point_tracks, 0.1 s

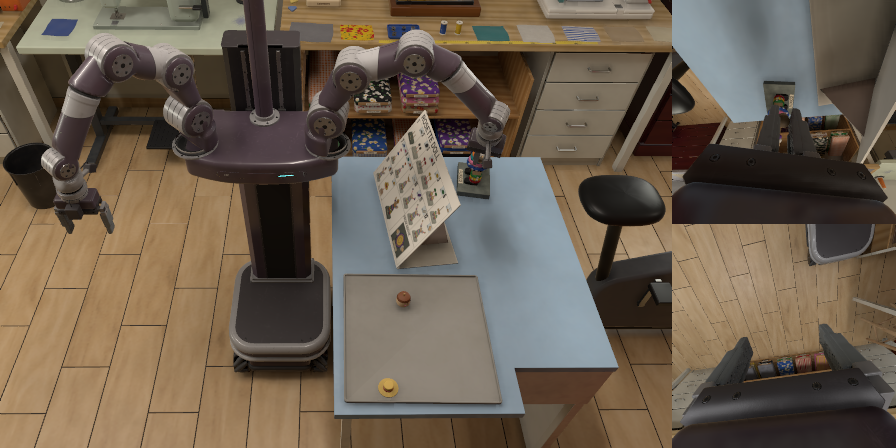R -642 8 1483, -1 66 75, 100 0 2, 94. L 425 -187 1667, 7 40 91, -95 -27 19, 16. Base. Camera 1374, 1 -66 -75
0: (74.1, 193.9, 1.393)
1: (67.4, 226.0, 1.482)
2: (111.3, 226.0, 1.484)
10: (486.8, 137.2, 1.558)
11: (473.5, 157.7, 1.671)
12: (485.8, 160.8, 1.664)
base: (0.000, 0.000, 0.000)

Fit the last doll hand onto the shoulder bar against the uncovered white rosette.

0: (74.3, 193.9, 1.393)
1: (67.5, 226.0, 1.482)
2: (111.4, 226.0, 1.484)
10: (490.9, 137.2, 1.602)
11: (478.3, 154.9, 1.717)
12: (488.2, 156.5, 1.714)
